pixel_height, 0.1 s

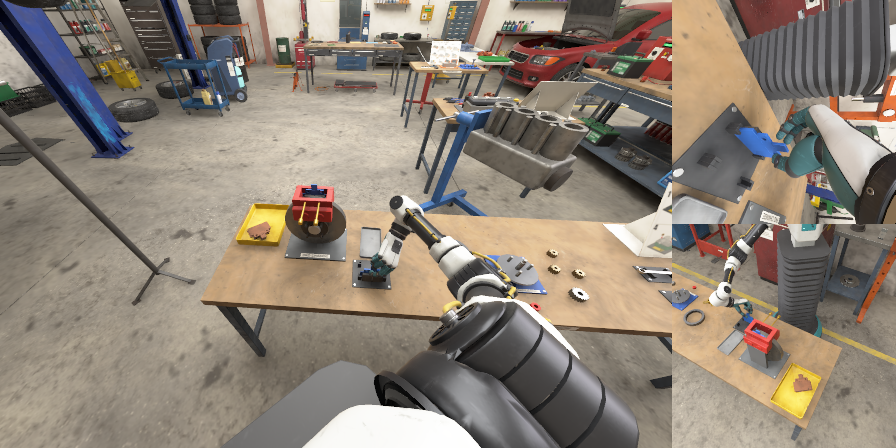R 136 661 446, -58 82 5, -6 2 -100, 22, tips 15 28 124, 23 65 125, 6 65 125, -10 40 66, -21 39 60. Base. Head -35 44. Camera 748, 0 71 71, 100 0 0

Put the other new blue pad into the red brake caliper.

R373267088500500500494t500505500i500495500m500495500r500500500l500500500 B500500500
